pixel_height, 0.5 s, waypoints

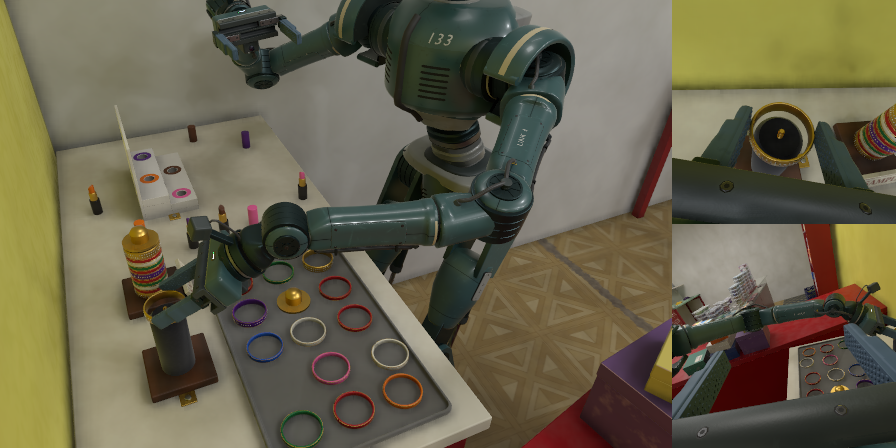R -124 321 982, 48 7 -88, -88 8 -47, 110. L -241 557 578, -84 54 -9, -11 0 99, 60. Base. Camera 703, 0 59 81, 100 0 0

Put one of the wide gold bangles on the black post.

R264043382 L172331085500500500496
